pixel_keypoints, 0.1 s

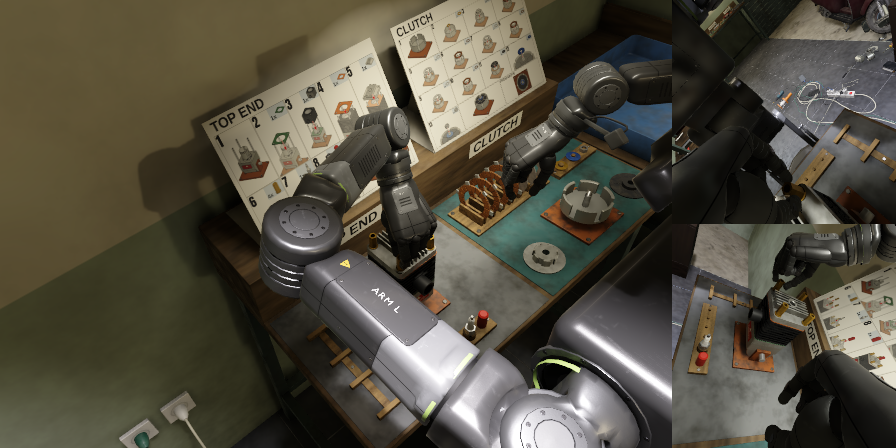R 354 -61 974, 10 69 72, -98 18 -3, 13, tips 15 27 124, 15 67 125, 6 43 74, -10 40 66, -22 40 59. L 114 57 905, 9 69 72, -33 -66 67, 6, tips 16 -33 124, 17 -62 125, 6 -45 63, -10 -43 56, -22 -42 51. Base. Camera 1787, -10 -69 -72

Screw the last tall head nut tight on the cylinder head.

R696375499691448500677453500t500500500i500500500m500500500r500500500l500500500 L563475500556542499571553501t501501500i500500500m500500500r500500500l500500500 B500500500
